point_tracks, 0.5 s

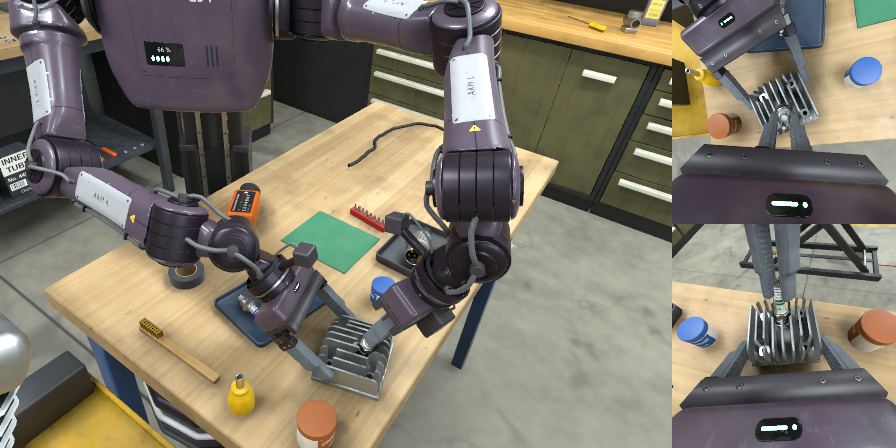R -1 173 693, 66 71 26, -31 56 -77, 99. L 60 152 653, -47 62 63, 70 -18 69, 17. Base. Camera 588, 7 -80 -60
0: (278.1, 286.0, 0.663)
1: (346.1, 312.6, 0.739)
2: (321.1, 373.9, 0.648)
10: (429.9, 286.4, 0.577)
11: (386.8, 328.3, 0.666)
12: (369.8, 337.3, 0.640)
base: (0.000, 0.000, 0.000)

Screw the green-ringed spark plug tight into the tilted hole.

0: (278.3, 286.0, 0.663)
1: (345.2, 314.9, 0.735)
2: (322.4, 371.1, 0.651)
10: (430.4, 286.1, 0.578)
11: (383.8, 331.4, 0.659)
12: (373.2, 333.8, 0.647)
